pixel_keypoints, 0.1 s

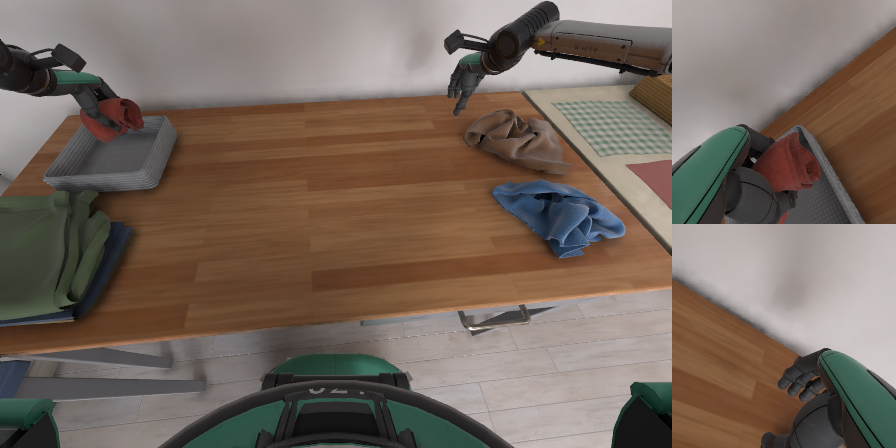R 298 -307 613, 1 47 88, 7 -88 47, 50, tips 15 15 125, 21 79 125, 4 79 125, -13 80 122, -28 82 110. L -486 -223 544, -1 51 86, 10 86 -51, 12, tips 15 -39 122, 21 -65 125, 4 -67 124, -13 -63 122, -28 -64 109. Base. Head 0 49. Camera 1265, 0 -55 -84

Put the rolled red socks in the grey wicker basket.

R642236499620330496615300502t500500500i500500500m500500500r500500500l500500500 L231263499280353506283345494t501494498i500505499m500501500r500501500l500500500 B502509500 E499499
